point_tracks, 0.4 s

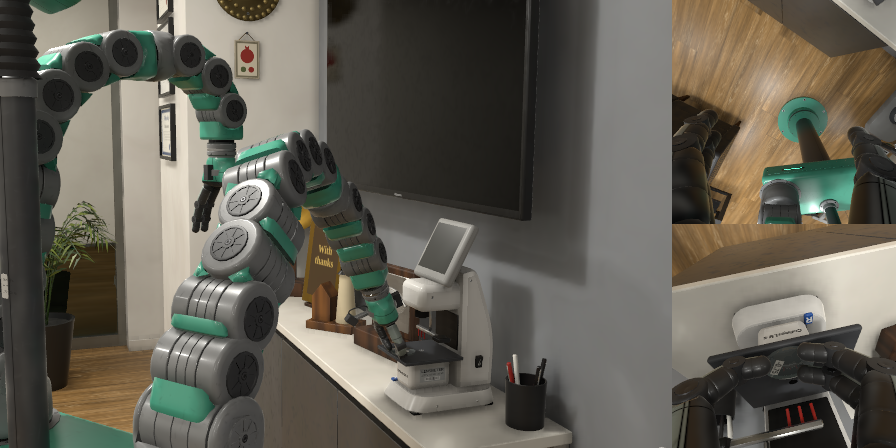R 136 280 1627, 33 88 34, -26 -26 93, 23, tips 0 -20 129, 12 20 130, -12 19 130. L -234 9 1528, -1 99 12, 74 8 -67, 126, tips 0 75 145, 12 -74 147, -12 -74 147. Camera 595, 1 -99 -12
0: (379.9, 304.4, 1.587)
1: (400.1, 354.7, 1.608)
2: (393.6, 346.5, 1.647)
3: (0.000, -0.020, 0.129)
4: (0.012, 0.020, 0.130)
5: (-0.012, 0.019, 0.130)
10: (220.8, 169.1, 1.514)
11: (244.9, 230.7, 1.480)
12: (199.6, 224.4, 1.577)
13: (0.000, 0.075, 0.145)
14: (0.012, -0.074, 0.147)
15: (-0.012, -0.074, 0.147)

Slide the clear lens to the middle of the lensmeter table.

0: (383.5, 306.7, 1.592)
1: (409.1, 353.5, 1.616)
2: (402.0, 344.7, 1.657)
3: (0.000, -0.021, 0.129)
4: (0.012, 0.021, 0.131)
5: (-0.012, 0.021, 0.130)
10: (220.8, 169.2, 1.514)
11: (244.9, 230.7, 1.480)
12: (199.5, 224.4, 1.577)
